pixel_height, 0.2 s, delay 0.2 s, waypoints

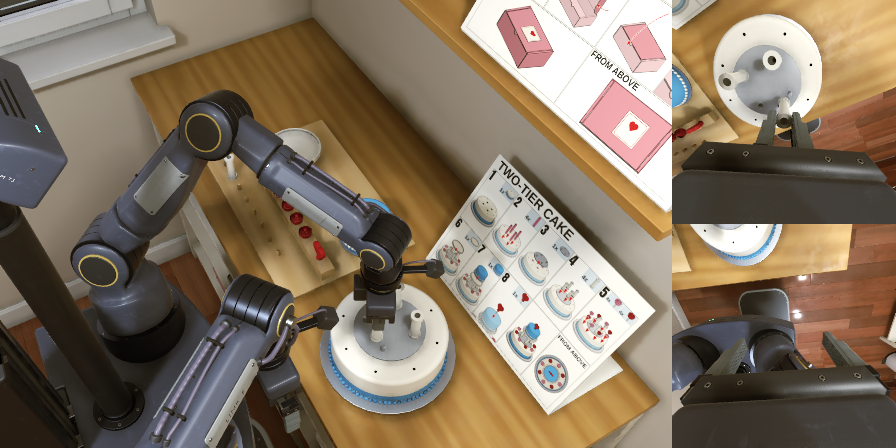R -100 906 414, 0 100 0, 47 0 -88, 110. L 64 1040 611, 0 100 0, -3 0 -100, 21. Base. Camera 1238, -1 78 62, 100 1 0

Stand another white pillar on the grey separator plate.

R273388332500500500500 L383325190499503499479 B500500500
